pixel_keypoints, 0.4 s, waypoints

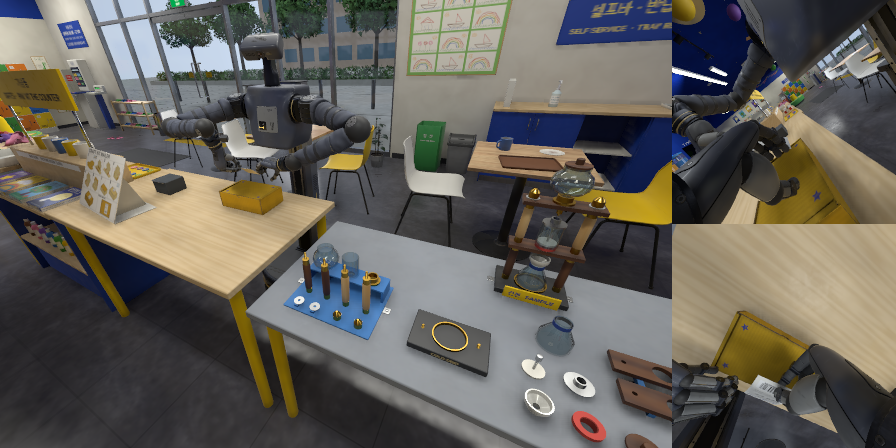R -447 -260 1285, 50 10 86, -30 95 6, 0, tips 16 40 124, 17 52 125, 6 45 65, -10 42 57, -22 41 52. L -322 -234 1332, -43 55 72, 68 72 -14, 40, tips 15 -20 124, 21 -74 125, 4 -74 125, -12 -75 122, -28 -77 109. Base. Camera 1394, -4 -86 -51

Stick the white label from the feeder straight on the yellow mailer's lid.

R383415511406422510405428510t501504498i501496499m500499500r499500500l500500500 L439398500t500500500i500501500m500500500r500500500l500500500 B500500500
